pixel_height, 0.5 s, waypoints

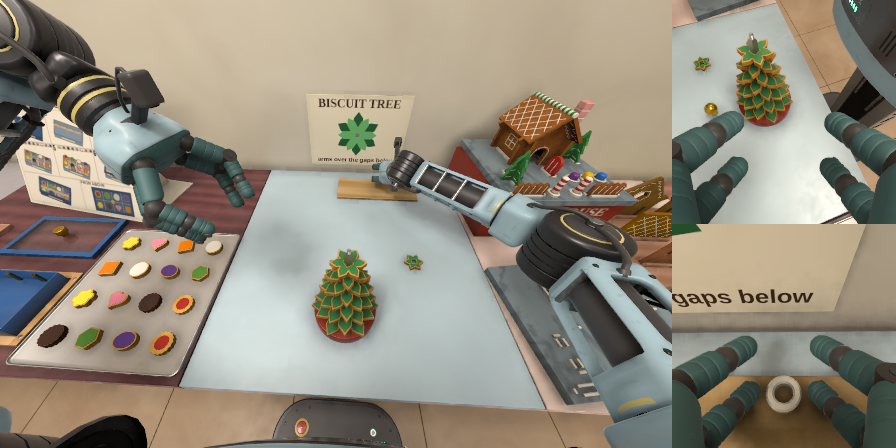R 169 424 614, 4 60 80, 100 0 -5, 35, tips 19 -26 131, 19 25 131, -19 25 131, -19 -26 131. L -146 197 205, 64 72 -27, -39 0 -92, 54, tips 19 35 131, 19 -35 131, -19 -35 131, -19 35 131. Base. Head 3 47. Camera 461, 0 73 68, 100 0 0

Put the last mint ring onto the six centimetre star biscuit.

R387174033500501500498t500502500i500498500m500498500r500502500 L219210265500500500501t500500500i500500500m500500500r500500500 B500500500 E501500
